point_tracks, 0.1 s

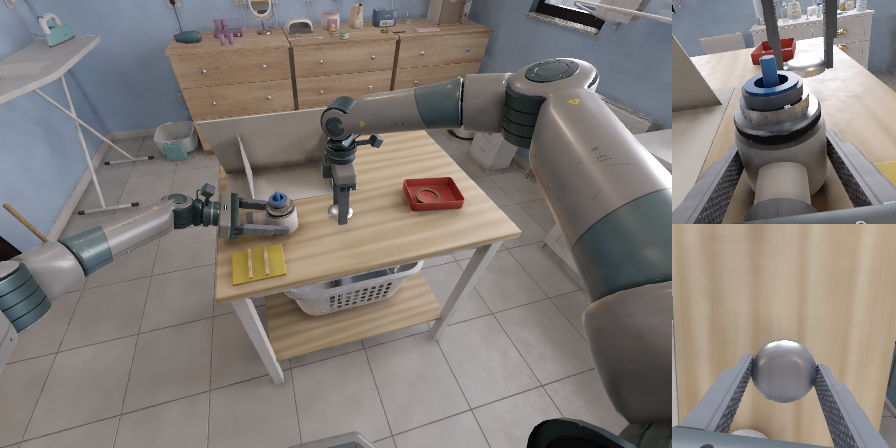R 12 -38 767, 0 69 72, 17 71 -68, 66. L -151 -15 796, 91 6 40, 25 70 -67, 83. Camera 593, 0 -69 -72
0: (339.8, 172.9, 0.680)
1: (336.5, 198.7, 0.796)
2: (342.3, 220.4, 0.737)
10: (236.4, 214.3, 0.748)
11: (283.6, 230.7, 0.762)
12: (279.2, 205.5, 0.831)

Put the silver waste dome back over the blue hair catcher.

0: (319.0, 153.2, 0.643)
1: (319.0, 184.5, 0.755)
2: (323.1, 203.6, 0.703)
10: (236.4, 214.3, 0.748)
11: (283.4, 229.4, 0.765)
12: (279.4, 206.7, 0.828)
